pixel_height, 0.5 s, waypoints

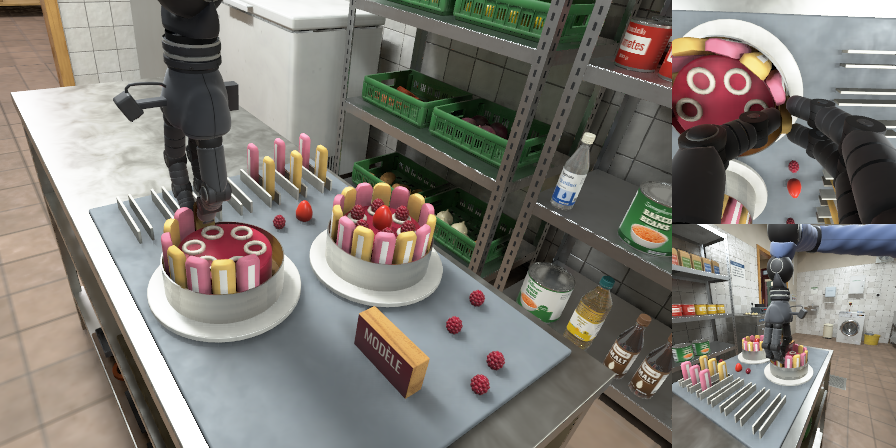R -144 329 524, -2 100 2, -56 -2 83, 4, tips 0 -14 177, 15 11 178, -15 14 178. Base. Camera 434, 5 55 83, 100 -9 0

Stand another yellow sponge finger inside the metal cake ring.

R201203103500500500504t500498500i500502500m500502500 B500500500
